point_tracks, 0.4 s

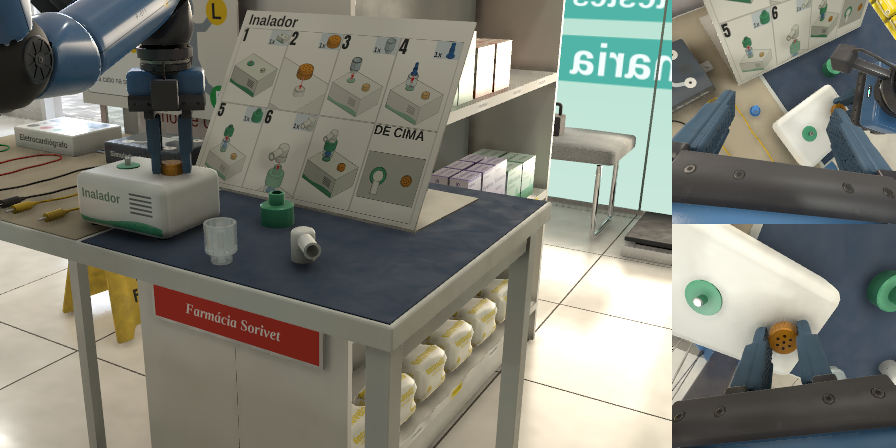R -217 -81 1045, 0 95 32, 99 -4 12, 28. L -312 -259 1121, 66 68 31, 24 20 -95, 94. Camera 349, 0 -95 -32
0: (164.9, 70.3, 1.007)
1: (152.5, 162.3, 1.042)
2: (189.2, 161.2, 1.048)
10: (50.3, -25.3, 1.083)
11: (114.6, 40.0, 1.067)
12: (116.4, 41.3, 1.175)

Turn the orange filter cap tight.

0: (164.4, 71.2, 1.008)
1: (147.6, 162.5, 1.047)
2: (194.5, 162.7, 1.044)
10: (50.5, -25.2, 1.084)
11: (114.7, 40.1, 1.067)
12: (116.5, 41.4, 1.175)
